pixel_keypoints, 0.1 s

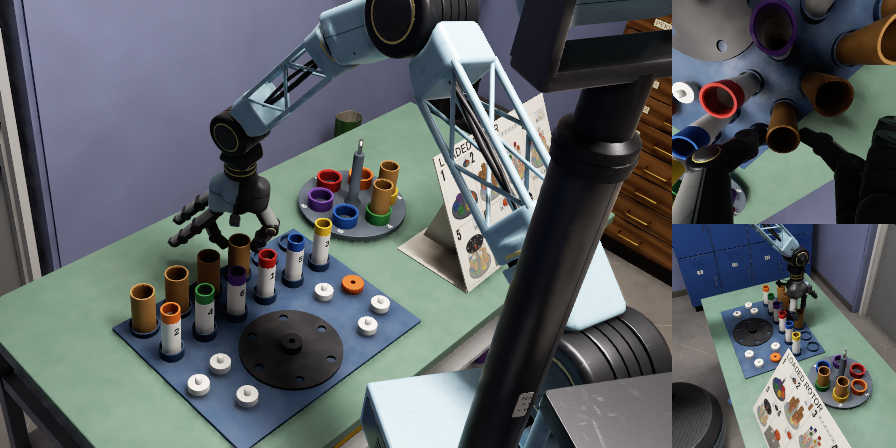R -192 33 1607, -9 73 67, -99 -11 -2, 40, tips 0 -34 176, 30 121 160, 0 29 179, -30 125 157. Camera 2007, 10 -78 -62

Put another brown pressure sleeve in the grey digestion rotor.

R404455500414525500392522500t500505498i500502498m500491497r500498502
